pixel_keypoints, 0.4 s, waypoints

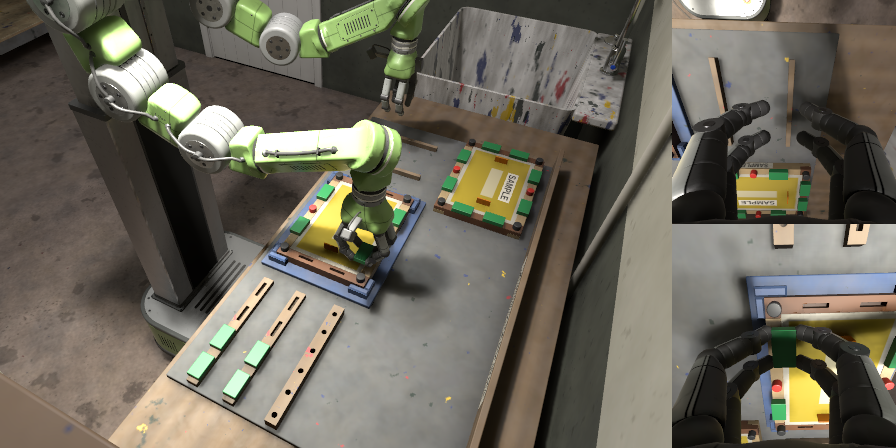R 55 54 952, -1 69 72, -89 -33 30, 20, tips 18 -18 146, 18 18 146, -18 18 146, -18 -18 146. L 158 -306 1238, 0 69 73, 45 -65 61, 30, tips 18 23 146, 18 -23 146, -18 -23 147, -18 23 147. Base. Camera 813, 0 -69 -72

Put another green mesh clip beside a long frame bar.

R544470530545536530534529525t500520491i500471485m500470485r500530485 L564255500564312502556329498t500500500i500499500m500500500r500500500 B500500500
